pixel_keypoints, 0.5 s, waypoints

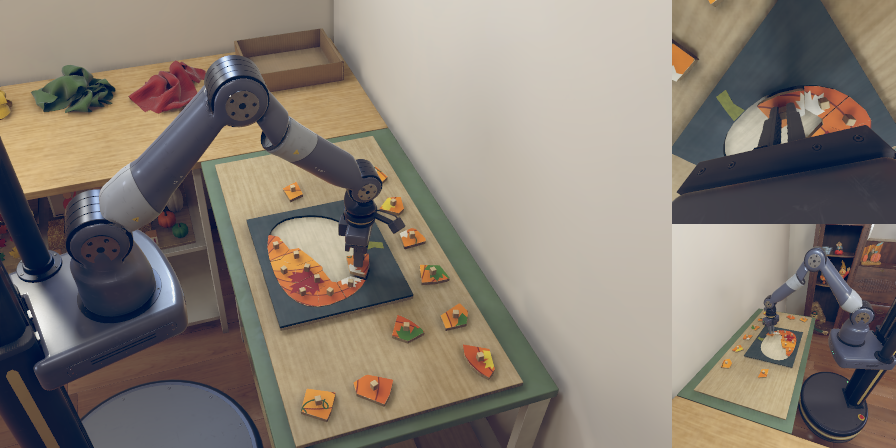R 52 78 1483, 0 74 68, -18 67 -72, 11. Base. Camera 1915, 0 -74 -67

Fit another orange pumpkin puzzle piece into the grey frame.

R522496504523550501521559506 B500500500
